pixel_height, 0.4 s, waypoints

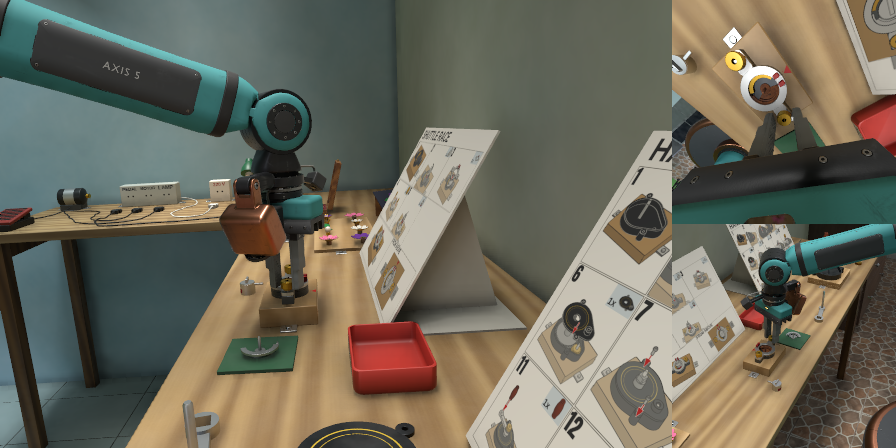R -83 218 676, 0 100 0, 93 0 -36, 25. Camera 284, -1 20 98, 100 5 0

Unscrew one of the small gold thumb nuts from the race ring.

R286278066500527500475
